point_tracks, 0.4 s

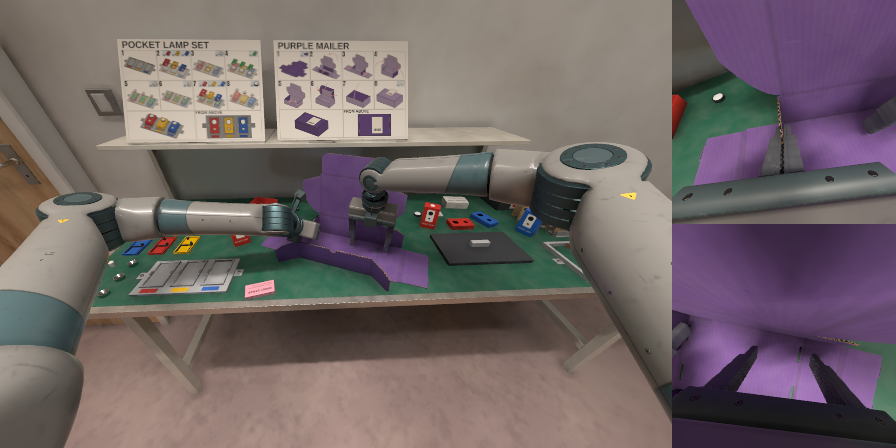R 106 66 723, 2 71 71, 96 19 -22, 96. L -73 29 789, 28 15 95, 93 21 -31, 2. Base. Camera 492, 0 -82 -57
0: (371.3, 216.3, 0.638)
1: (350.4, 239.7, 0.736)
2: (385.9, 247.2, 0.711)
10: (299.5, 226.8, 0.675)
11: (317.0, 232.0, 0.786)
12: (311.3, 230.6, 0.793)
base: (0.000, 0.000, 0.000)

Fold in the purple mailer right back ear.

0: (415.6, 227.3, 0.599)
1: (390.6, 245.7, 0.697)
2: (404.9, 248.2, 0.701)
10: (300.5, 230.4, 0.686)
11: (317.0, 236.2, 0.796)
12: (311.9, 235.0, 0.802)
